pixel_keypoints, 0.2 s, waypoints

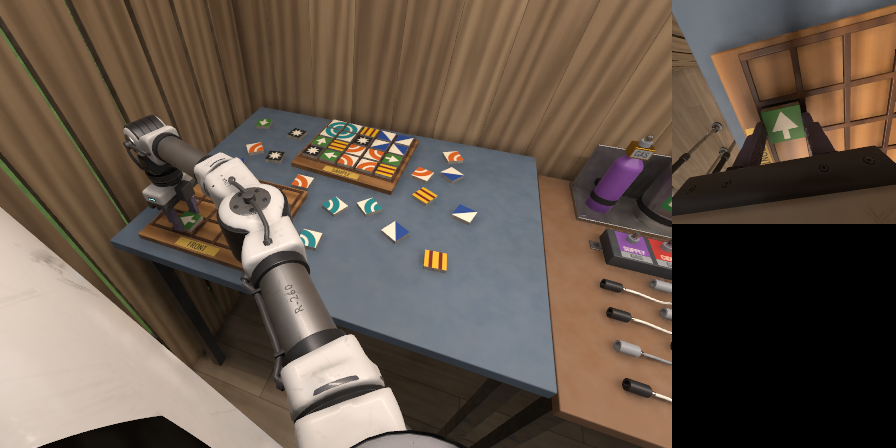R -363 -15 794, 0 69 72, 34 -68 65, 49. Base. Head 34 46. Camera 604, 0 -70 -72

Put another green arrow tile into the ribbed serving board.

R334437511344506515359481506
